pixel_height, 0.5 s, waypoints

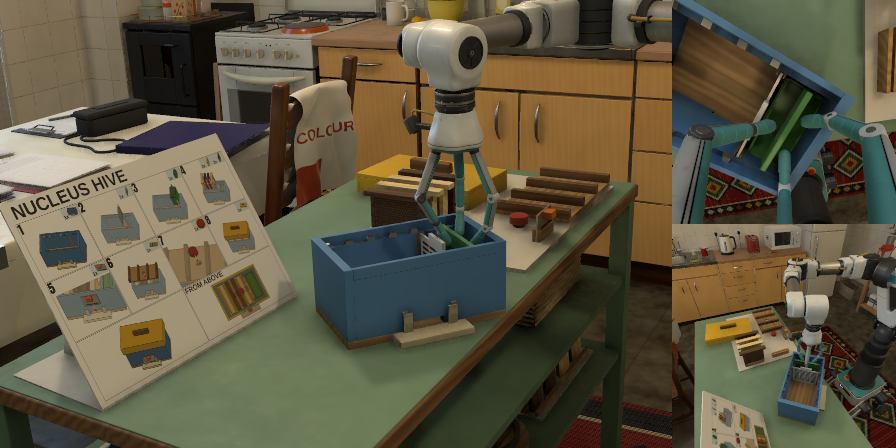R 162 516 1358, 1 100 1, 95 -2 32, 38, tips 0 -18 199, 25 15 199, -25 15 199. Base. Camera 631, -2 34 94, 100 5 0

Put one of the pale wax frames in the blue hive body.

R454219136500496500496t500501500i498498500m501499500 B500500500
